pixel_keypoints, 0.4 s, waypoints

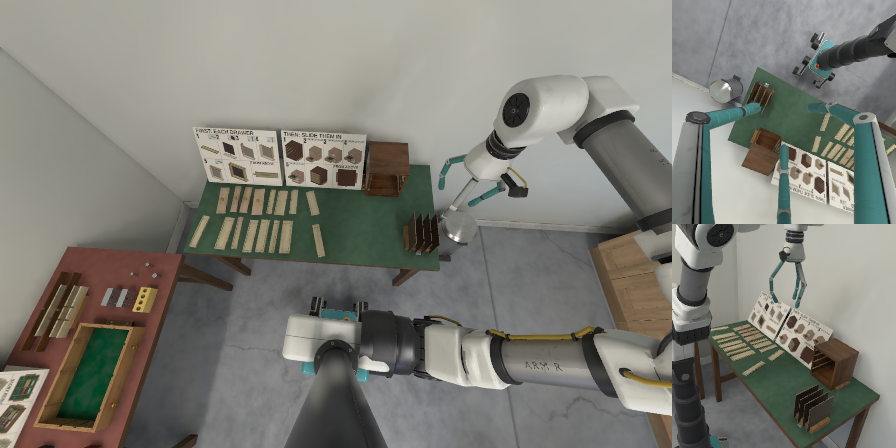R 300 -59 631, 0 39 92, -99 -11 5, 82, tips 0 -48 200, 41 24 200, -41 24 200. Base. Camera 1181, -1 -40 -92

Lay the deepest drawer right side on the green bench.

R637423501635468499592461501t500500500i500500500m500500500 B513564504
